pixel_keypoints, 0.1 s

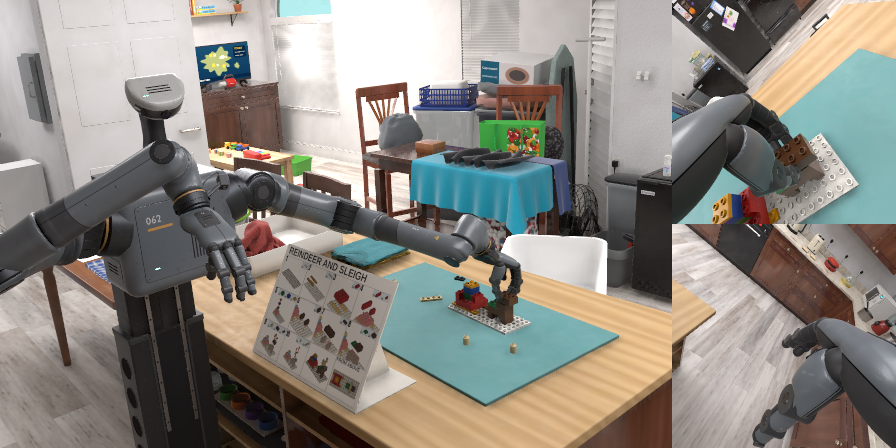R -192 102 1238, 8 95 30, 63 19 -75, 96, tips 17 -13 122, 29 106 123, 6 107 125, -18 107 121. L 449 184 1851, 8 95 30, -87 22 -45, 26, tips 16 -24 123, 25 -66 125, 6 -66 124, -13 -42 57. Base. Camera 862, -8 -95 -30

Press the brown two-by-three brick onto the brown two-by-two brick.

R384488500377572500410596500t500500500 L667545502663610504672606500t503472491i499514496m500513495r500500500 B500500500
